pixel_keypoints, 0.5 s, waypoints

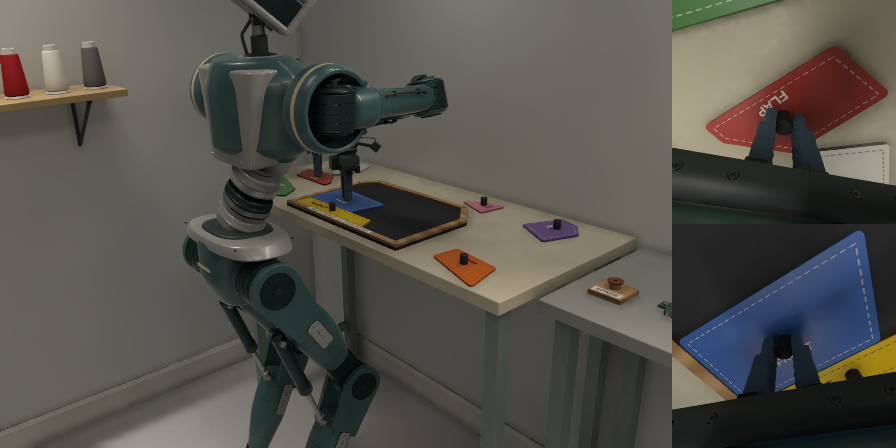R 31 -83 1793, 4 94 35, 28 33 -90, 17. L -57 -168 2056, 4 94 35, 14 -35 93, 17. Base. Camera 575, -4 -94 -35

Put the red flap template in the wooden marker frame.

R509380492506437507516450477 L484346481487400480485403484 B500500500
